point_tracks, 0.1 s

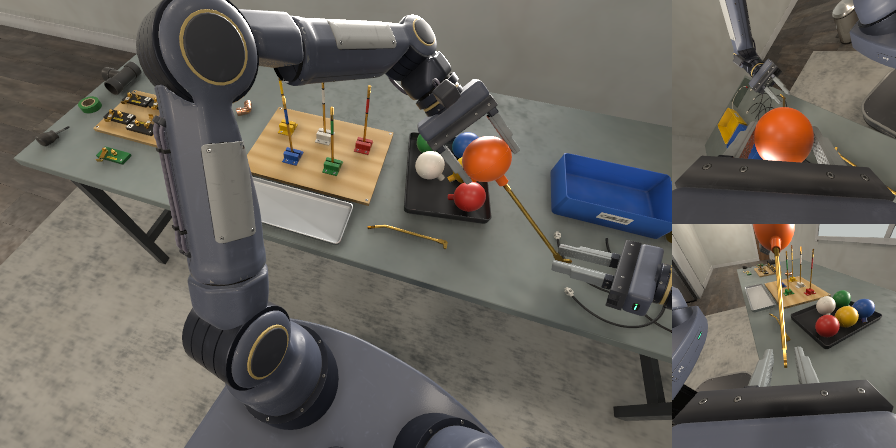R 410 63 580, -72 -23 65, 60 -68 43, 30. L 253 -104 537, 66 72 22, -72 53 44, 73. Camera 689, 0 -53 -85
0: (653.5, 281.1, 0.502)
1: (558.3, 268.0, 0.569)
2: (566.5, 248.1, 0.590)
10: (444.7, 103.0, 0.510)
11: (461.9, 177.1, 0.557)
12: (513.7, 142.7, 0.516)

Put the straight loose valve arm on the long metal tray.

0: (654.4, 280.2, 0.502)
1: (561.4, 261.6, 0.575)
2: (564.6, 253.6, 0.584)
10: (444.6, 103.0, 0.510)
11: (464.5, 175.4, 0.555)
12: (510.9, 144.5, 0.518)
